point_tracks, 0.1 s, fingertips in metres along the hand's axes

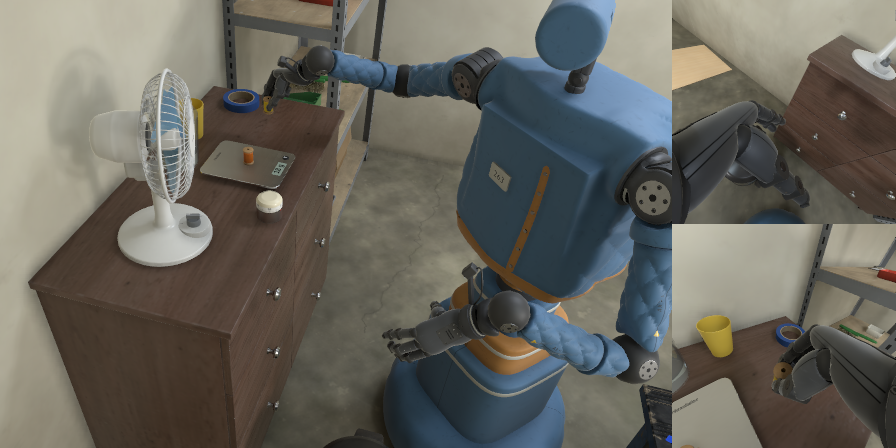R -186 -335 1586, -50 74 44, -33 -64 70, 9, tips 17 31 124, 24 57 125, 6 57 124, -13 42 57. L 157 201 1167, -28 2 96, 80 -55 24, 96, tips 17 13 122, 29 -106 123, 6 -107 125, -18 -107 121. Camera 1722, 7 -76 -64
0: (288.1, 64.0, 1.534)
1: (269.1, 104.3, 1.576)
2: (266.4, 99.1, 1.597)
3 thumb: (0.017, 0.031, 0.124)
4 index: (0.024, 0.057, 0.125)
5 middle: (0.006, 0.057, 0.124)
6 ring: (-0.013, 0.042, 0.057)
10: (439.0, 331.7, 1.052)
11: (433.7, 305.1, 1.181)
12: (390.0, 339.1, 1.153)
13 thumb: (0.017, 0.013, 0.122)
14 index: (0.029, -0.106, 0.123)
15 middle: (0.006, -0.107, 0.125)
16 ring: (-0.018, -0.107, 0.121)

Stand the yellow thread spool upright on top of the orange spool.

0: (281.5, 69.6, 1.500)
1: (262.4, 110.4, 1.544)
2: (260.1, 106.8, 1.557)
3 thumb: (0.019, 0.045, 0.120)
4 index: (0.023, 0.050, 0.123)
5 middle: (0.006, 0.052, 0.122)
6 ring: (-0.013, 0.041, 0.058)
10: (439.1, 331.6, 1.052)
11: (433.8, 305.0, 1.181)
12: (390.0, 338.9, 1.153)
